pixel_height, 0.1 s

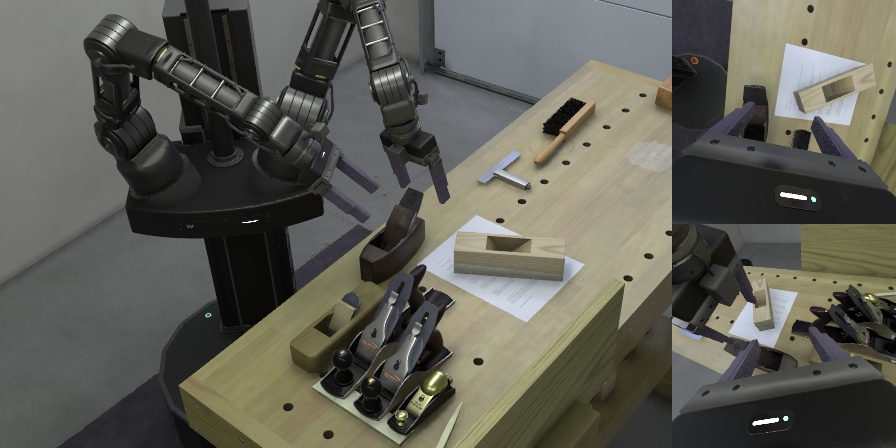R -29 1133 1468, 72 67 -16, -21 0 -98, 84. L 87 1166 1540, 22 97 5, 69 -12 -71, 98. Camera 1349, -5 63 78, 100 8 0

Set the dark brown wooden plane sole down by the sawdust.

R339203214500499501500 L405203156509494499500
